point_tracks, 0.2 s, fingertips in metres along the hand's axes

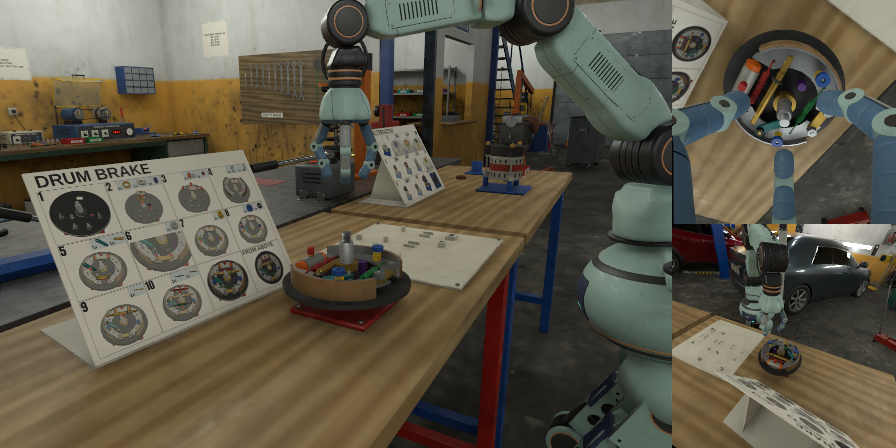R 17 -94 866, 1 97 25, 86 12 -50, 60, tips 0 -38 146, 33 19 147, -33 19 147. Base. Camera 355, -1 -97 -25
0: (343.9, 103.9, 0.836)
1: (325.8, 170.1, 0.886)
2: (363.7, 173.0, 0.846)
3 thumb: (0.000, -0.038, 0.146)
4 index: (0.033, 0.019, 0.147)
5 middle: (-0.033, 0.019, 0.147)
base: (0.000, 0.000, 0.000)

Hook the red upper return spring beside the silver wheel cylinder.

0: (343.5, 104.6, 0.835)
1: (325.5, 170.9, 0.885)
2: (363.5, 173.8, 0.846)
